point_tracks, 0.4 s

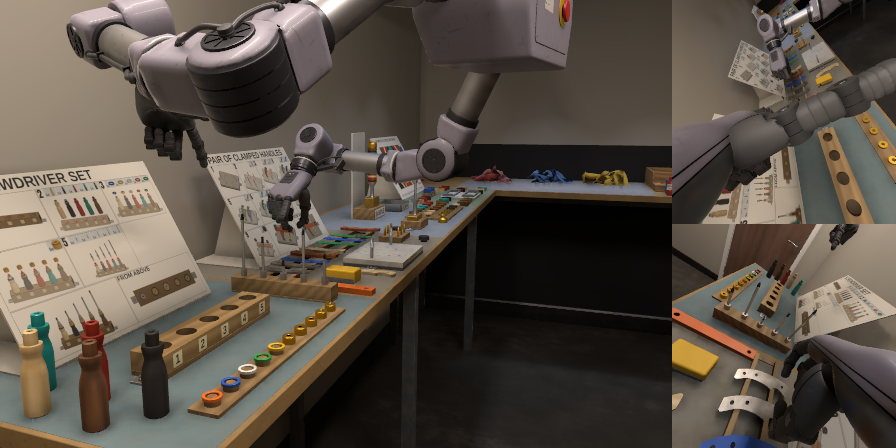R -98 15 1331, 1 98 18, -57 15 -81, 18, tips 15 24 109, 23 69 110, 5 43 74, -11 40 66, -27 37 60. L -246 -80 903, -1 100 1, -4 1 -100, 74, tips 122 -3 33, 30 -143 97, 5 -41 64, -11 -38 59, -27 -36 55. Base. Camera 1196, 0 -98 -18
0: (291.4, 177.2, 1.310)
1: (297.5, 228.2, 1.347)
2: (287.2, 230.8, 1.316)
3: (0.015, 0.024, 0.109)
4: (0.023, 0.069, 0.110)
5: (0.005, 0.043, 0.074)
6: (-0.011, 0.040, 0.066)
7: (-0.027, 0.037, 0.060)
10: (176.8, 93.9, 0.902)
11: (166.3, 168.6, 0.856)
12: (185.6, 173.7, 0.950)
13: (0.122, -0.003, 0.033)
14: (0.030, -0.143, 0.097)
15: (0.005, -0.041, 0.064)
16: (-0.011, -0.038, 0.059)
17: (-0.027, -0.036, 0.055)
base: (0.000, 0.000, 0.000)

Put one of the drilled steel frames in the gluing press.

0: (292.1, 202.1, 1.319)
1: (297.9, 252.1, 1.356)
2: (287.7, 255.2, 1.325)
5: (0.005, 0.044, 0.075)
6: (-0.011, 0.040, 0.067)
7: (-0.027, 0.037, 0.059)
10: (176.8, 93.9, 0.902)
11: (166.3, 168.7, 0.856)
12: (185.6, 173.7, 0.950)
13: (0.122, -0.001, 0.032)
14: (0.031, -0.143, 0.097)
16: (-0.011, -0.037, 0.059)
17: (-0.027, -0.035, 0.055)
